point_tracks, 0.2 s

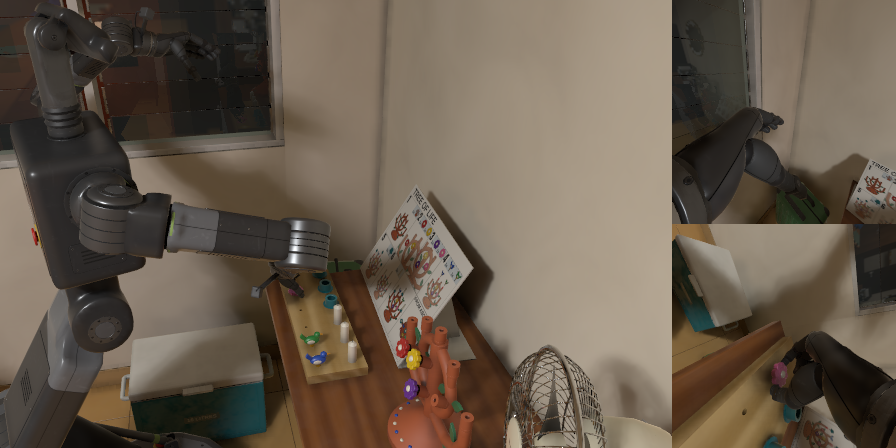R -109 173 1588, 39 63 68, -58 -40 71, 21, tips 15 21 124, 15 70 126, 7 44 68, -9 40 61, -21 39 55. L -333 -411 1532, 75 58 32, -28 72 -64, 96, tips 15 12 123, 21 -106 124, 4 -106 125, -13 -107 122, -28 -104 102. Base. Camera 971, 1 -87 -49
0: (273.5, 261.8, 1.506)
1: (298.3, 291.8, 1.573)
2: (290.0, 284.4, 1.602)
3: (0.015, 0.021, 0.124)
4: (0.015, 0.070, 0.126)
5: (0.007, 0.044, 0.068)
6: (-0.009, 0.040, 0.061)
7: (-0.021, 0.039, 0.055)
10: (165.8, 30.8, 1.493)
11: (195.4, 75.4, 1.495)
12: (214.4, 50.7, 1.569)
13: (0.015, 0.012, 0.123)
14: (0.021, -0.106, 0.124)
15: (0.004, -0.106, 0.125)
16: (-0.013, -0.107, 0.122)
17: (-0.028, -0.104, 0.102)
base: (0.000, 0.000, 0.000)

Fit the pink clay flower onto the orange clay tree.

0: (273.3, 258.7, 1.501)
1: (296.7, 287.6, 1.573)
2: (291.4, 282.9, 1.592)
3: (0.015, 0.030, 0.123)
4: (0.016, 0.062, 0.123)
5: (0.007, 0.044, 0.066)
6: (-0.009, 0.040, 0.059)
7: (-0.021, 0.039, 0.054)
10: (165.9, 30.8, 1.493)
11: (195.5, 75.4, 1.495)
12: (214.4, 50.8, 1.569)
